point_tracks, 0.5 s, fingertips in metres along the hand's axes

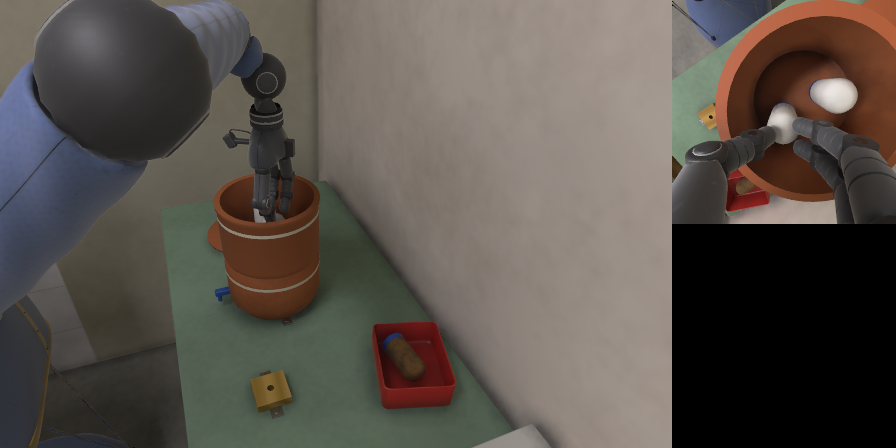R -127 -32 924, -2 83 56, 23 -55 81, 19, tips 0 -21 176, 15 19 178, -15 23 179. Base. Camera 761, 1 -83 -56
0: (268.3, 152.8, 0.856)
1: (268.8, 212.1, 0.908)
2: (275.4, 202.0, 0.939)
3 thumb: (0.000, -0.021, 0.176)
4 index: (0.015, 0.019, 0.178)
5 middle: (-0.015, 0.023, 0.179)
base: (0.000, 0.000, 0.000)

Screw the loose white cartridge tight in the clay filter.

0: (268.2, 150.9, 0.854)
1: (276.6, 209.8, 0.908)
2: (267.2, 201.3, 0.934)
3 thumb: (0.000, -0.022, 0.176)
5 middle: (-0.015, 0.020, 0.178)
